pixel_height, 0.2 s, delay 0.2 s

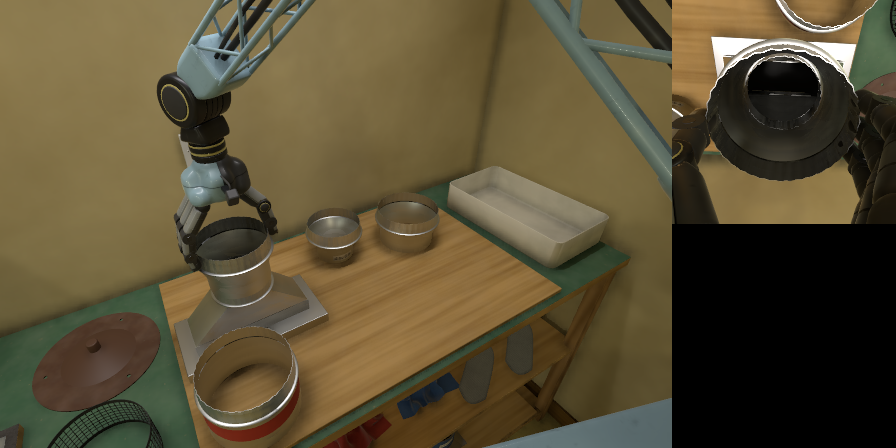R -225 441 602, 0 100 0, -87 0 -49, 141, tips 0 -84 176, 30 76 178, 0 81 178, -30 75 178. Camera 709, -2 57 82, 100 4 0

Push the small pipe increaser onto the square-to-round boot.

R231242257500500500485t500529504i500484502m500482503r500486502
